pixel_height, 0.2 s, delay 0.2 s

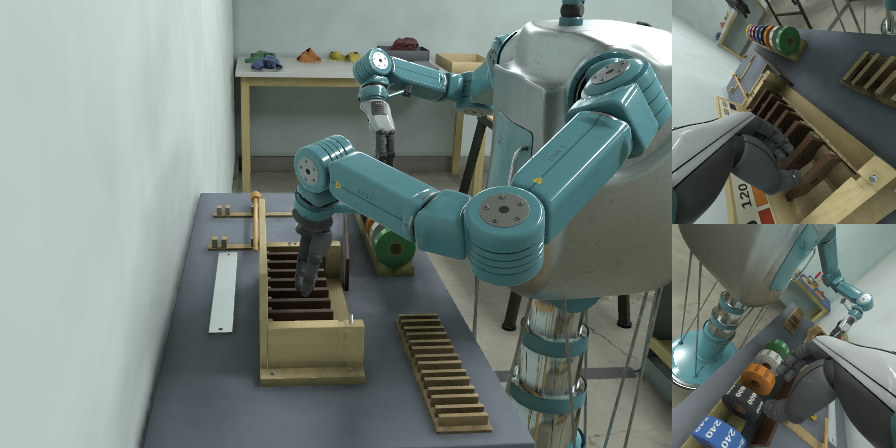R 111 427 1592, 0 100 0, 10 0 -100, 40, tips 15 19 124, 24 74 125, 6 74 125. L -34 484 1074, -17 96 -22, 10 -21 -97, 24, tips 15 -27 124, 24 -67 125, 6 -67 126. Base. Camera 601, 1 34 94, 100 -3 0

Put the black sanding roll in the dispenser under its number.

R381167166500500500498t500502500i500499500m500499500 L305278126500499500499t500500500i500501500m500500500 B500500500
